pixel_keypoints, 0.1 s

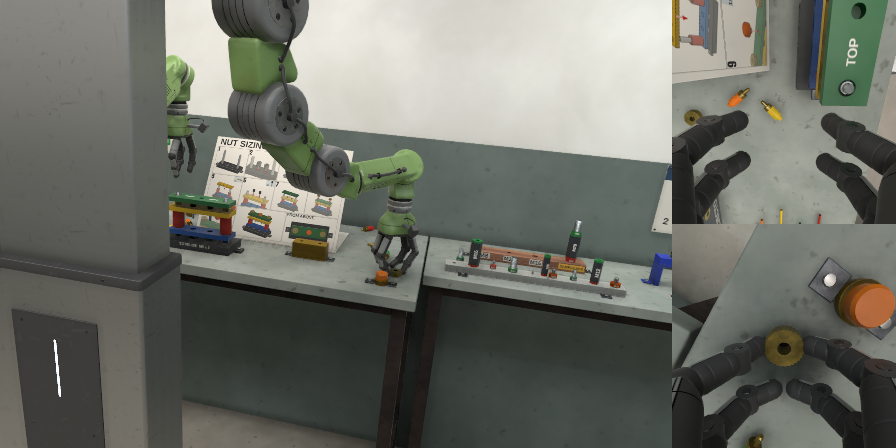R 142 109 1316, -7 95 30, -92 5 -39, 25, tips 19 -20 146, 18 21 146, -18 9 142, -18 -9 142. L -434 -149 1431, -7 95 30, -23 27 -93, 56, tips 18 36 146, 18 -36 146, -18 -36 146, -18 35 146. Base. Camera 499, 7 -95 -30

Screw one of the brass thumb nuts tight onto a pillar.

R560495500561562498550563502t500517493i500477491m500490495r500510495 L341352500333421497349414502t500500500i500500500m500500500r500500500 B500500500
